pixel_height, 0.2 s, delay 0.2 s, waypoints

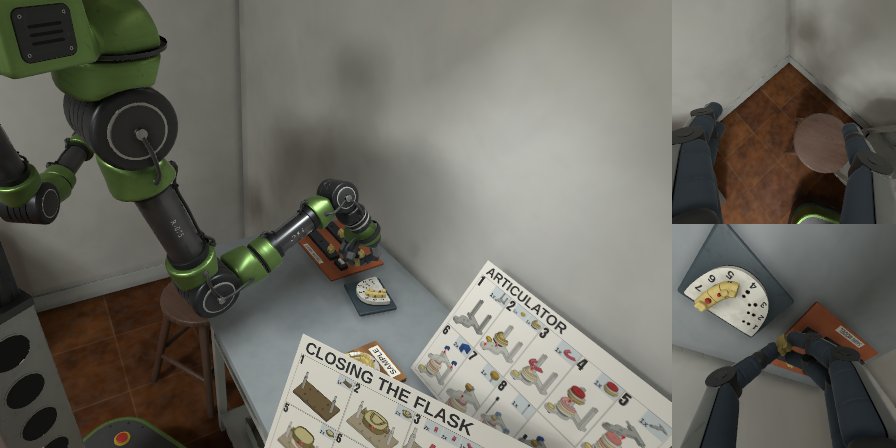R 124 753 969, 3 95 32, -96 -7 28, 5, tips 0 -12 145, 12 12 147, -12 8 146. L -577 796 1398, 11 80 59, 95 9 -29, 126, tips 0 75 145, 12 -74 147, -12 -74 147. Base. Camera 849, 5 56 83, 100 -9 0

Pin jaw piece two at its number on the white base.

R370269079470451491495t500501500i500497499m500500500 L142174053 B500500500
